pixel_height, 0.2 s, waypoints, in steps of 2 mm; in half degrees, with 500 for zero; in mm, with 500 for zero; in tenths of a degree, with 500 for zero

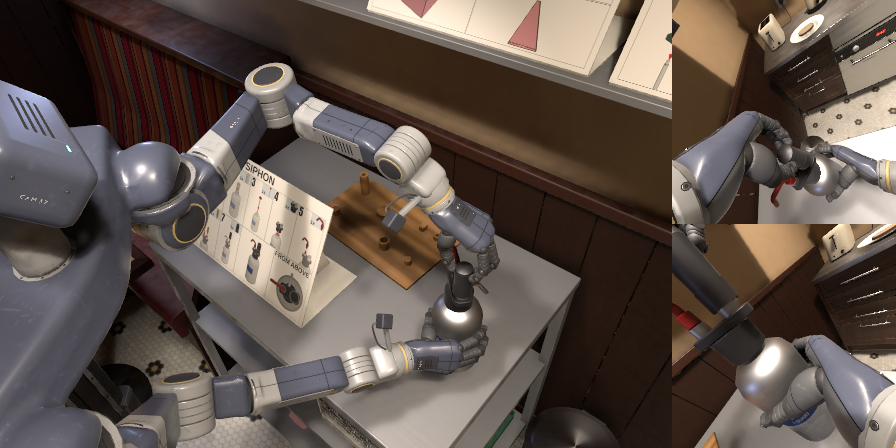R 140 929 609, 49 30 82, 86 -2 -51, 90, tips 16 -10 123, 22 95 125, 5 95 126, -11 95 123, -27 90 109. L 138 737 591, 0 100 1, -88 0 47, 23, tips 16 -27 124, 24 -65 125, 6 -66 126, -10 -41 57, -22 -41 52. Base. Camera 1902, -8 71 70, 99 11 0

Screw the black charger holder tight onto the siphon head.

R456325482500499502485t496544502i499475500m500480498r500492501l500497501 L464268582499540501485t500479493i498509497m500511495r500500500l500500500 B500500500
